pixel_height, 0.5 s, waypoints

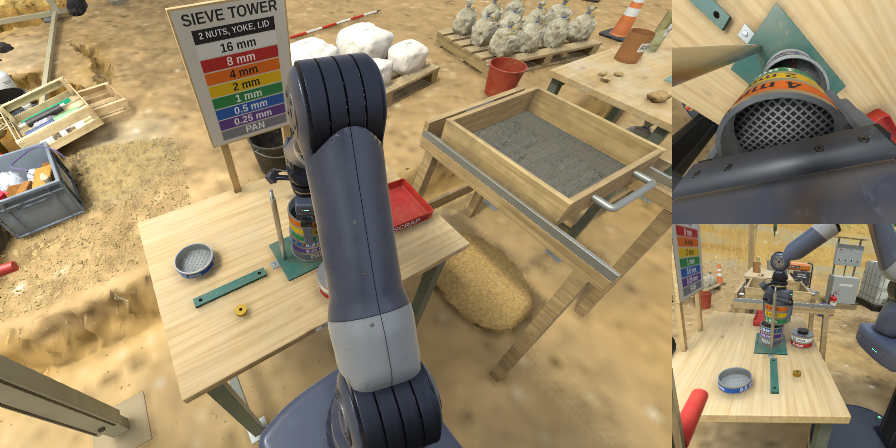R -67 645 562, 1 100 0, -1 0 100, 102. Base. Camera 779, 0 76 65, 100 0 0

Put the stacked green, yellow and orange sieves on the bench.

R304253137499500500490 B500500500
